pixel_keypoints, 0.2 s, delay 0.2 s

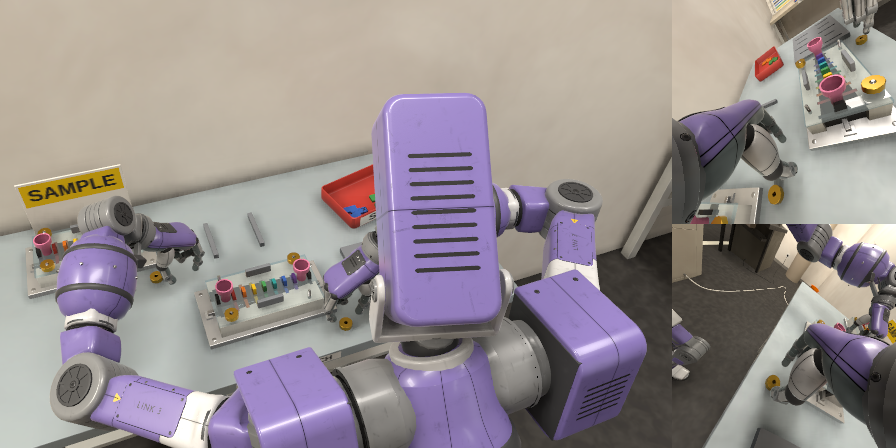R 19 165 1130, -4 71 70, -93 23 -29, 22, tips 15 21 124, 15 73 125, 7 44 74, -10 40 66. L -297 93 1186, -3 71 70, -75 45 -49, 22, tips 15 -21 124, 15 -73 126, 6 -43 74, -10 -40 66. Camera 953, 4 -71 -70

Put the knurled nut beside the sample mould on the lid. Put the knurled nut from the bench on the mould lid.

R513577513518635512500643513t500500500i500500500m500500500r500500500 L327501503t500501500i500500500m500500499r500500500
